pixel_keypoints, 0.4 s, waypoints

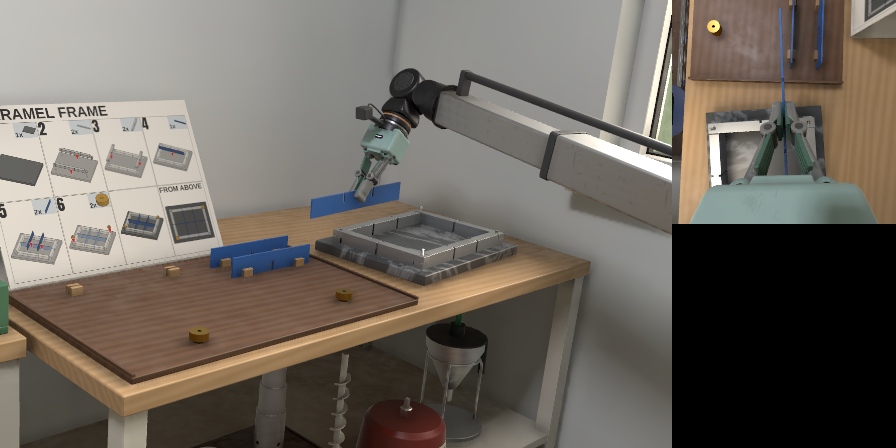R 42 -58 1720, -46 86 -22, -75 -24 62, 2. Base. Camera 521, 9 -96 -26

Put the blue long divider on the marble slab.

R606386548584464550578461547 B500500500
